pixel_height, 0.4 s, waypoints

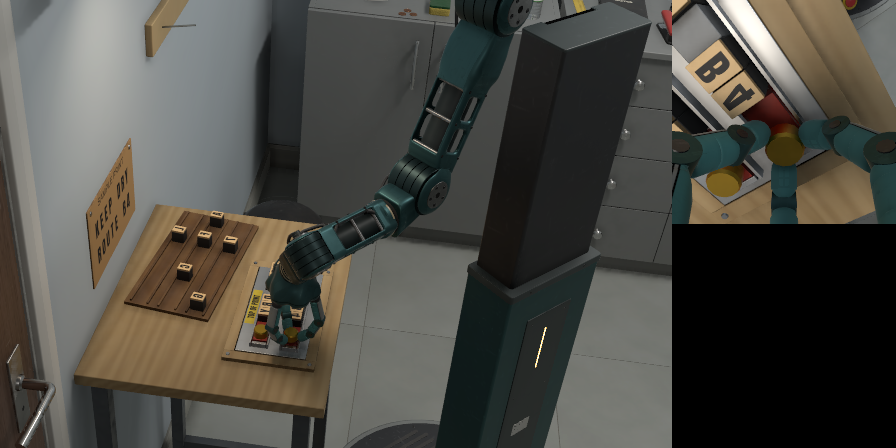R 0 1200 1326, 0 100 0, 31 0 -95, 23, tips 0 -20 152, 18 10 152, -17 10 152. Base. Camera 1239, 4 58 81, 100 -7 0

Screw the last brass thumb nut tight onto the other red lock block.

R290330040499406499504t500498500i502502500m500499500
